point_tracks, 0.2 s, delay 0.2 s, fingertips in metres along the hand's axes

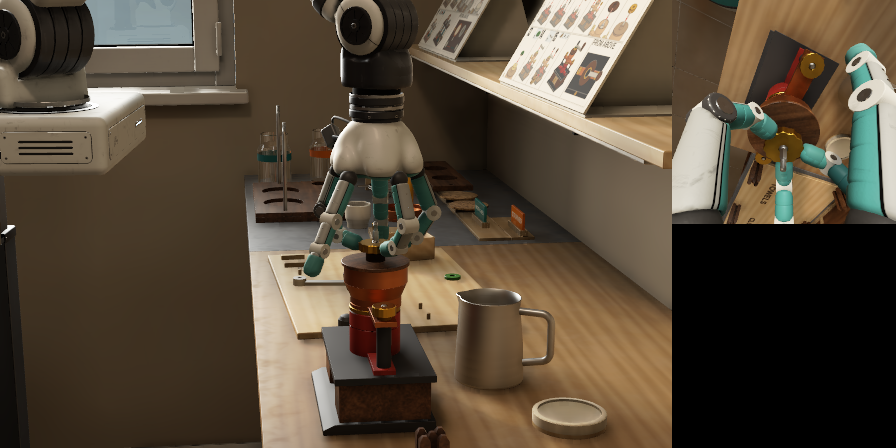R 45 31 1233, 0 97 22, 91 9 -40, 32, tips 0 -24 132, 90 -29 145, 14 20 132, -14 20 132, -98 -32 141. Base. Camera 488, -1 -97 -22
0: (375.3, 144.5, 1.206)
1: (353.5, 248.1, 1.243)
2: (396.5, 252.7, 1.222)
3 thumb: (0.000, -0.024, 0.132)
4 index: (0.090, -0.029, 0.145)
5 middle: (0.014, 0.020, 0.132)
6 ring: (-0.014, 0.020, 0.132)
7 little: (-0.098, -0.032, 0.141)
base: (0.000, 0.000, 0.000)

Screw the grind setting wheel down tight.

0: (375.0, 144.7, 1.206)
1: (369.2, 246.5, 1.251)
2: (379.7, 254.4, 1.216)
3 thumb: (0.000, -0.017, 0.128)
4 index: (0.089, -0.028, 0.145)
5 middle: (0.010, 0.014, 0.128)
6 ring: (-0.011, 0.013, 0.129)
7 little: (-0.094, -0.031, 0.143)
